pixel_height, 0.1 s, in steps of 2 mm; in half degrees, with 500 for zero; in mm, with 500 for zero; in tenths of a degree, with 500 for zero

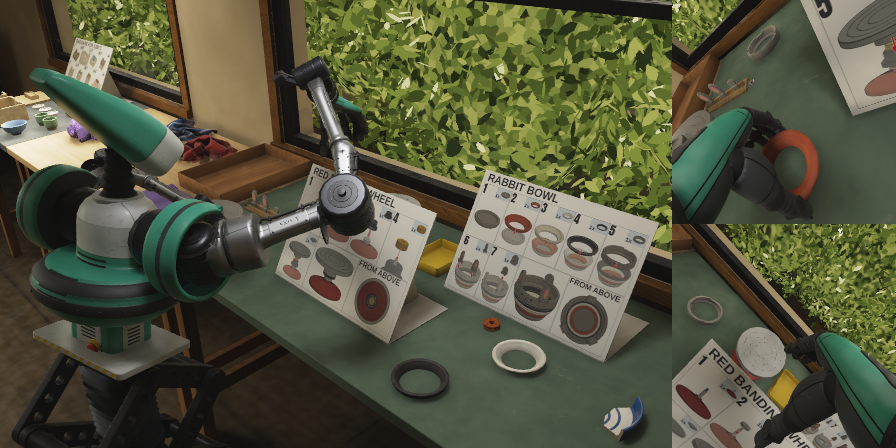R -27 562 1518, 0 100 0, 56 0 83, 96, tips 15 -12 123, 21 106 124, 4 106 125, -13 107 122, -28 104 102. L -301 886 1560, 0 100 3, -52 2 -85, 89, tips 15 8 124, 21 -95 125, 4 -96 125, -13 -94 122, -28 -94 108. Base. Camera 1713, -3 45 89, 100 6 0

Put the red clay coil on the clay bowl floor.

R337143576500500500500 L239255420500500500485t500481504i499510501m500508501r500502500l501505502
